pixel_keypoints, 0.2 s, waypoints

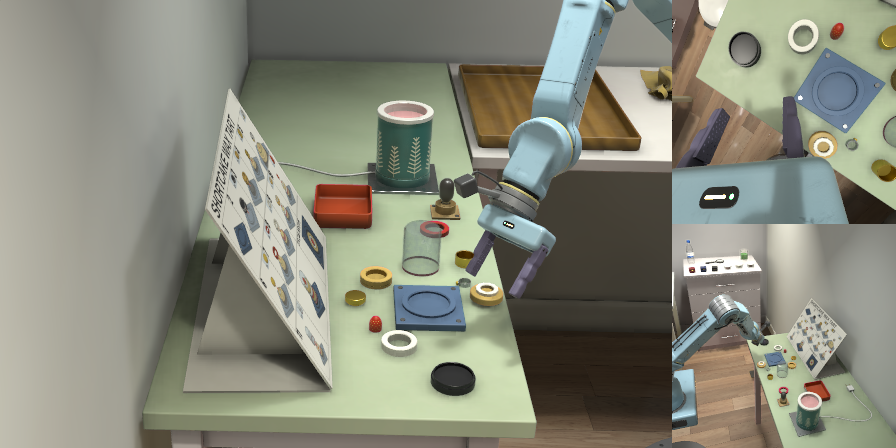R 196 61 1378, -49 87 -4, -65 -34 67, 67. Camera 782, 1 -89 -46

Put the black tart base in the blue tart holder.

R682457497662587497617551499
